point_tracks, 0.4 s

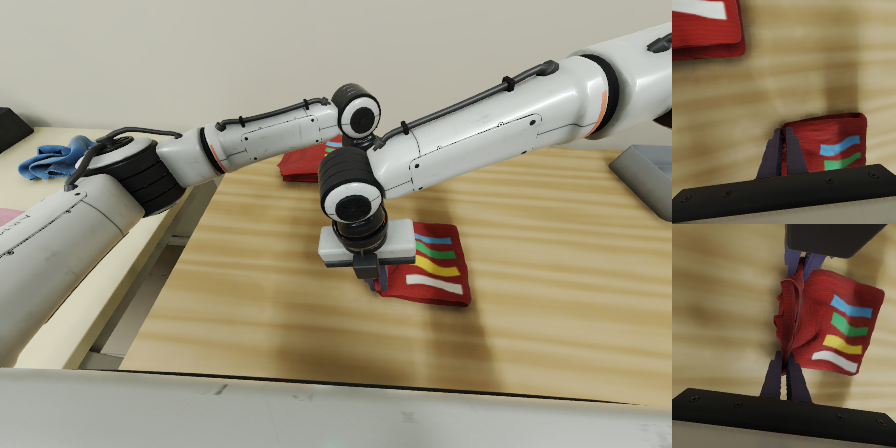R 81 112 436, 26 59 76, 96 -9 -26, 8. L 95 -4 523, 26 61 74, 96 -9 -26, 8. Base. Head 3 53. Camera 435, 0 -61 -80
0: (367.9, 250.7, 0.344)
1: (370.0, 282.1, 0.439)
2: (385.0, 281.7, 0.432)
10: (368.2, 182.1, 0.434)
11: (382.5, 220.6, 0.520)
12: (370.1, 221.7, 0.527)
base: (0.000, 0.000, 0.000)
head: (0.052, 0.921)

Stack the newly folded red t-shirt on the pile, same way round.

0: (372.6, 243.7, 0.326)
1: (372.1, 278.0, 0.422)
2: (385.8, 277.8, 0.416)
10: (371.5, 173.0, 0.418)
11: (382.9, 214.7, 0.506)
12: (371.6, 215.6, 0.512)
head: (0.053, 0.919)
